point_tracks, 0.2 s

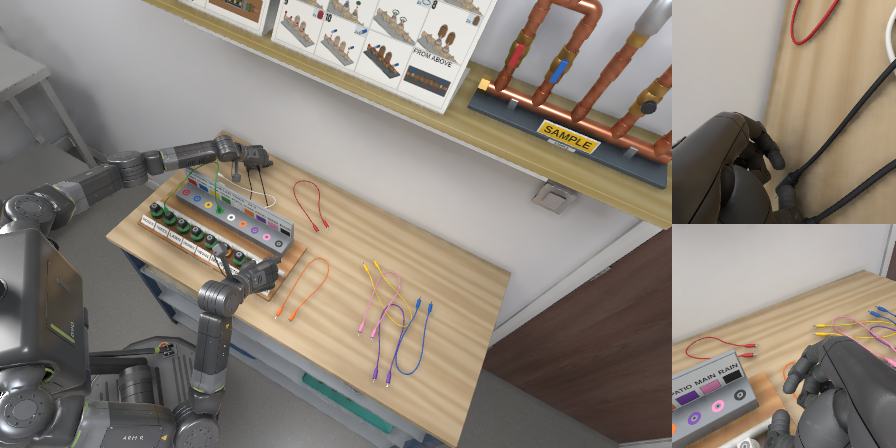R -208 101 1059, -26 -15 95, 96 -17 24, 8, tips 17 31 106, 18 63 108, 6 43 74, -10 40 66, -21 39 60. L -301 -222 1527, -15 19 97, -97 18 -18, 7, tips 17 -31 107, 18 -63 108, 7 -43 74, -10 -40 66, -21 -39 60. Base. Camera 2035, 10 -55 -83
0: (262.3, 272.3, 0.944)
1: (253.5, 261.3, 1.055)
2: (263.7, 259.3, 1.062)
3: (0.017, 0.031, 0.106)
4: (0.018, 0.063, 0.108)
5: (0.006, 0.043, 0.074)
6: (-0.010, 0.040, 0.066)
7: (-0.021, 0.039, 0.060)
10: (256.8, 155.2, 1.410)
11: (254.7, 166.8, 1.524)
12: (261.7, 165.8, 1.529)
13: (0.017, -0.031, 0.107)
14: (0.018, -0.063, 0.108)
15: (0.007, -0.043, 0.074)
16: (-0.010, -0.040, 0.066)
17: (-0.021, -0.039, 0.060)
base: (0.000, 0.000, 0.000)

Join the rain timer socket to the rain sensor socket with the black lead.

0: (262.4, 272.3, 0.944)
1: (253.5, 261.3, 1.055)
2: (263.7, 259.4, 1.062)
4: (0.018, 0.063, 0.107)
6: (-0.010, 0.040, 0.067)
10: (258.9, 156.3, 1.416)
11: (256.7, 167.7, 1.530)
12: (263.6, 166.6, 1.535)
13: (0.018, -0.031, 0.107)
15: (0.007, -0.044, 0.075)
16: (-0.010, -0.041, 0.066)
